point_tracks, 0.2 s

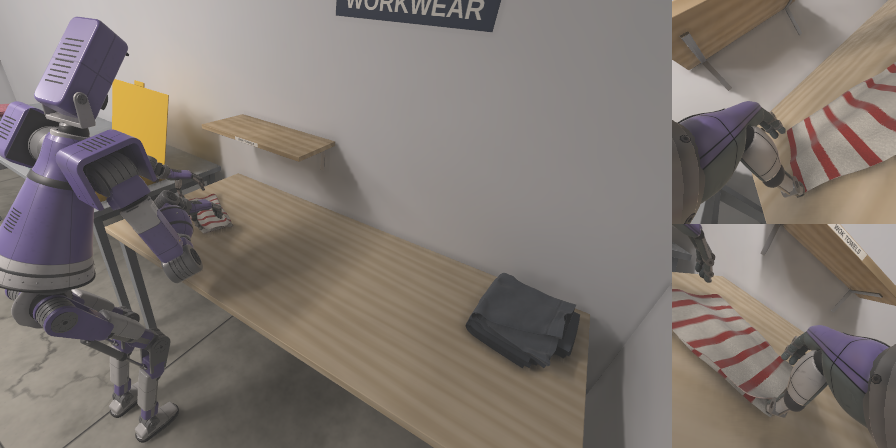R -521 -14 1445, 14 68 72, 62 -63 47, 68, tips 15 5 125, 21 88 126, 4 89 125, -12 89 122. L -661 -147 1632, 20 73 65, -83 48 -28, 81, tips 15 2 124, 21 -94 126, 4 -94 125, -13 -95 122. Base. Camera 1639, 7 -84 -53
0: (195.2, 198.2, 1.359)
1: (198.9, 226.4, 1.425)
2: (216.0, 212.9, 1.466)
3: (0.015, 0.005, 0.125)
4: (0.021, 0.088, 0.126)
5: (0.004, 0.089, 0.125)
6: (-0.012, 0.089, 0.122)
10: (179.0, 169.6, 1.553)
11: (181.2, 196.2, 1.618)
12: (202.0, 186.3, 1.646)
13: (0.015, 0.002, 0.124)
14: (0.021, -0.094, 0.126)
15: (0.004, -0.094, 0.125)
16: (-0.013, -0.095, 0.122)
base: (0.000, 0.000, 0.000)

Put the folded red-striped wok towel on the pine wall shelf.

0: (193.3, 196.2, 1.359)
1: (195.2, 225.1, 1.420)
2: (213.5, 212.6, 1.464)
3: (0.015, 0.004, 0.125)
4: (0.021, 0.089, 0.126)
10: (179.4, 170.5, 1.538)
11: (179.9, 197.3, 1.599)
12: (201.5, 188.5, 1.630)
13: (0.015, 0.002, 0.125)
14: (0.021, -0.095, 0.126)
